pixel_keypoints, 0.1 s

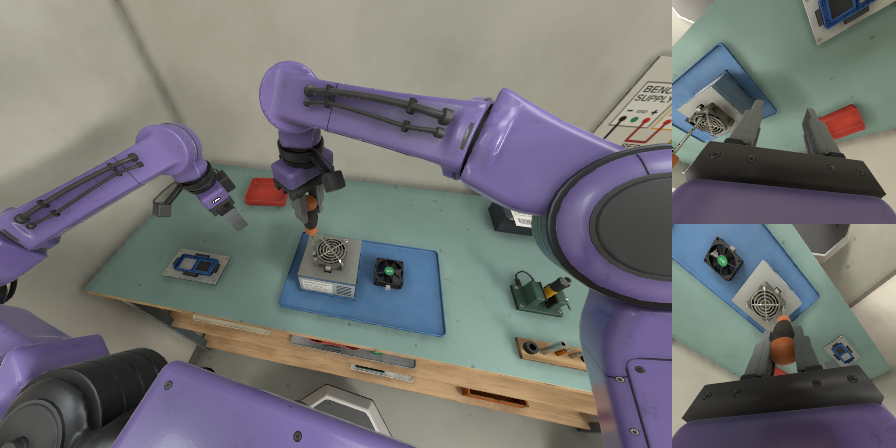R -53 -27 477, 0 65 76, -70 55 -46, 29. L -246 -19 584, 16 53 83, -63 -59 50, 56. Base. Head 16 50. Camera 647, 0 -64 -77

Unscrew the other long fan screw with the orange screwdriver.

R467401500482478478463479521 L367438500 B500500500
